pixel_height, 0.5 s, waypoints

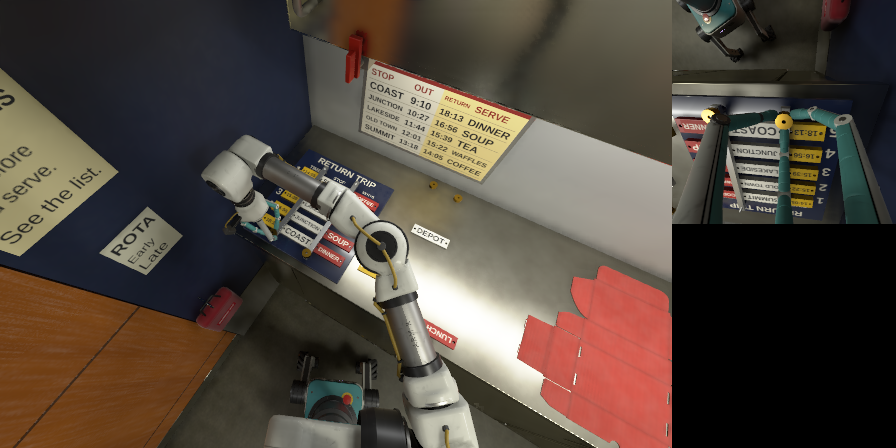R -197 767 357, 13 99 0, -48 6 88, 23, tips 0 -17 199, 15 9 199, -15 10 199. Base. Camera 819, 0 89 45, 100 0 0

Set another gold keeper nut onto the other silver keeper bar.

R271232052498480508507t500496500i503502500m497502500 B500500500
